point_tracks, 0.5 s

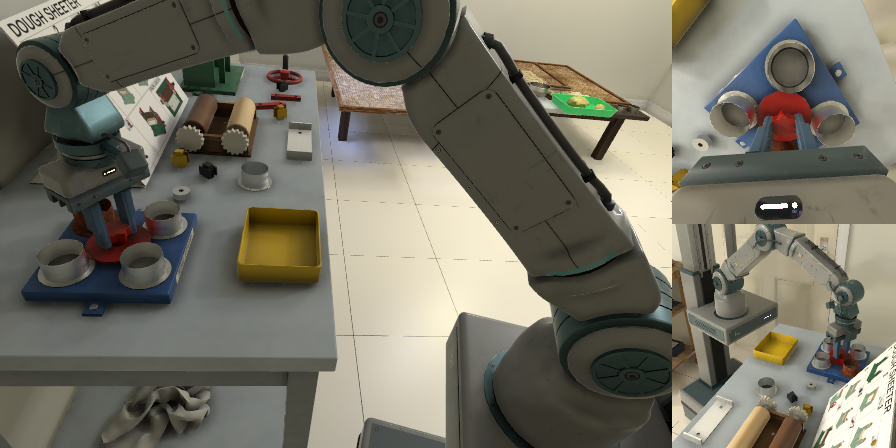R -311 11 567, -10 79 61, -50 49 -72, 30. Base. Camera 438, 11 -78 -61
0: (92.5, 154.7, 0.494)
1: (130.2, 221.8, 0.585)
2: (98.6, 239.7, 0.549)
base: (0.000, 0.000, 0.000)

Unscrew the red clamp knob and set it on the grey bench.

0: (94.0, 152.6, 0.493)
1: (111.1, 221.3, 0.577)
2: (119.8, 236.8, 0.553)
